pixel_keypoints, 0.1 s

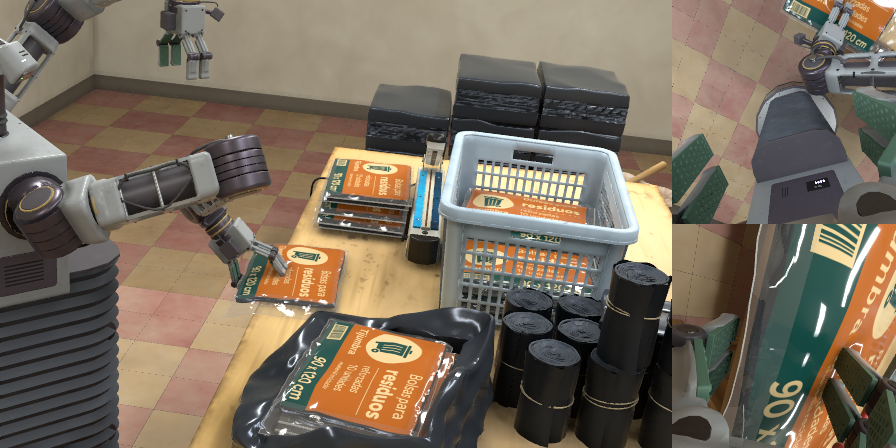R -158 125 2122, 62 75 23, 78 -55 -31, 84. L -327 -325 2024, -8 92 38, 60 35 -72, 112. Camera 1713, 8 -92 -38

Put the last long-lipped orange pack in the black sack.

R395515497418586495440564501 L349188500363283500333262500
